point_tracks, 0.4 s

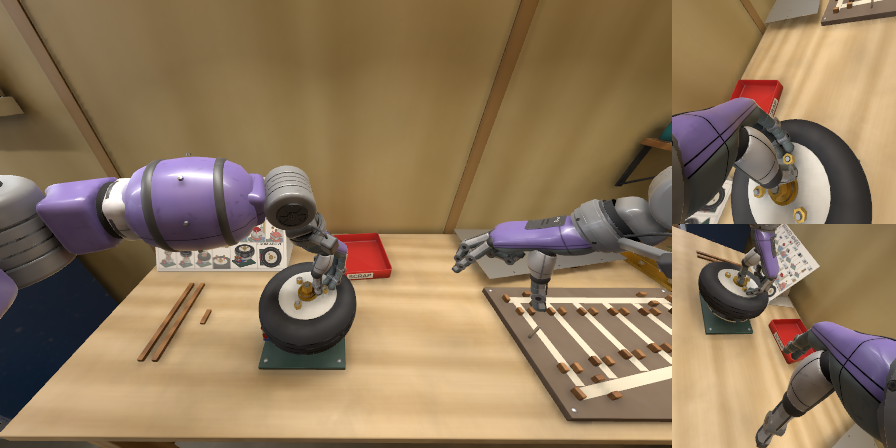R 266 98 372, 0 82 57, -71 -40 58, 96, tips 15 -12 123, 23 106 124, 6 106 125, -10 40 66. L -23 125 458, -17 91 38, -61 20 -76, 17, tips 16 -31 124, 24 -63 125, 6 -63 125, -10 -40 65. Base. Head 0 34. Camera 1360, 0 -83 -56
0: (530.6, 222.0, 0.304)
1: (538.1, 302.8, 0.339)
2: (459.1, 264.0, 0.406)
3: (0.015, -0.012, 0.123)
4: (0.023, 0.106, 0.124)
5: (0.006, 0.106, 0.125)
6: (-0.010, 0.040, 0.066)
10: (333.8, 231.9, 0.413)
11: (317.6, 288.1, 0.444)
12: (329.3, 280.8, 0.472)
13: (0.016, -0.031, 0.124)
14: (0.024, -0.063, 0.125)
15: (0.006, -0.063, 0.125)
16: (-0.010, -0.040, 0.065)
base: (0.000, 0.000, 0.000)
head: (0.001, 0.600)

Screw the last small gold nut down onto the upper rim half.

0: (530.8, 221.9, 0.304)
1: (538.2, 302.7, 0.339)
2: (459.1, 263.9, 0.406)
4: (0.023, 0.106, 0.125)
5: (0.007, 0.107, 0.125)
10: (323.2, 230.9, 0.419)
11: (323.7, 290.8, 0.442)
12: (324.3, 280.2, 0.477)
